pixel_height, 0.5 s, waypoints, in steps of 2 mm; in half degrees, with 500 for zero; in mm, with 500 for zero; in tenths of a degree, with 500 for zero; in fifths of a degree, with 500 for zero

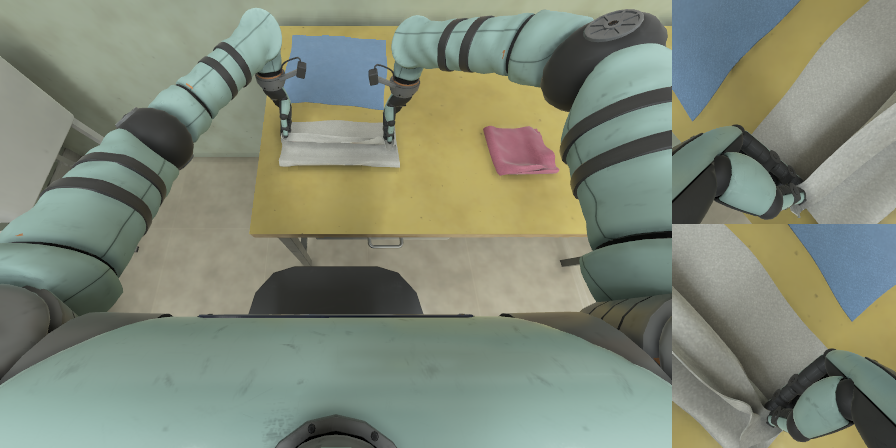R 139 493 403, 0 67 -74, 1 74 67, 0, tips 11 35 104, 18 41 105, 2 41 106. L -134 492 422, 0 67 -74, -1 -74 -67, 0, tips 14 -32 104, 18 -41 105, 3 -36 104. Base. Head 0 63. Camera 1325, 0 95 32, 100 0 0

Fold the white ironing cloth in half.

R387137416501500500500t507531482i497477487m502487491 L285130417501500500500t503466481i496522487m501509494 B500501500 E500499
